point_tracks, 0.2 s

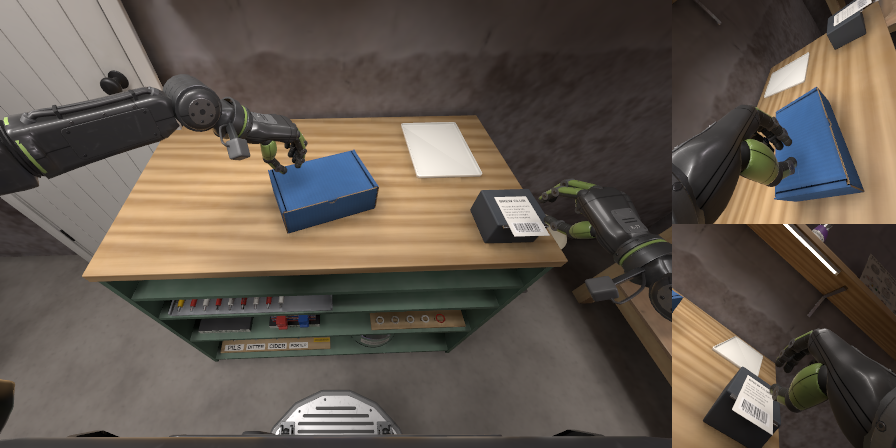R 404 -27 528, -8 -9 99, -12 -99 -10, 24, tips 15 27 124, 24 67 125, 6 66 125, -10 40 66, -22 39 60. L -99 -125 597, 9 49 87, -83 52 -21, 18, tips 15 -31 123, 21 -63 125, 4 -65 125, -13 -65 122, -28 -68 110. Base. Head 0 52. Camera 559, 0 -62 -79
0: (619.0, 212.0, 0.409)
1: (550.3, 220.0, 0.530)
2: (549.3, 196.9, 0.526)
3: (0.015, 0.027, 0.124)
4: (0.024, 0.067, 0.125)
5: (0.006, 0.066, 0.125)
6: (-0.010, 0.040, 0.066)
7: (-0.022, 0.039, 0.060)
10: (272.7, 118.1, 0.493)
11: (280.8, 168.4, 0.593)
12: (296.1, 160.0, 0.601)
13: (0.015, -0.031, 0.123)
14: (0.021, -0.063, 0.125)
15: (0.004, -0.065, 0.125)
16: (-0.013, -0.065, 0.122)
17: (-0.028, -0.068, 0.110)
base: (0.000, 0.000, 0.000)
head: (-0.001, 0.902)

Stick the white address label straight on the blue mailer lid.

0: (634.0, 234.6, 0.392)
1: (560.9, 233.3, 0.514)
2: (563.6, 209.1, 0.507)
4: (0.023, 0.067, 0.126)
7: (-0.021, 0.039, 0.060)
10: (254.8, 108.2, 0.511)
11: (262.1, 160.0, 0.607)
12: (277.0, 154.3, 0.615)
13: (0.015, -0.035, 0.122)
14: (0.021, -0.061, 0.124)
17: (-0.028, -0.067, 0.110)
head: (0.000, 0.900)
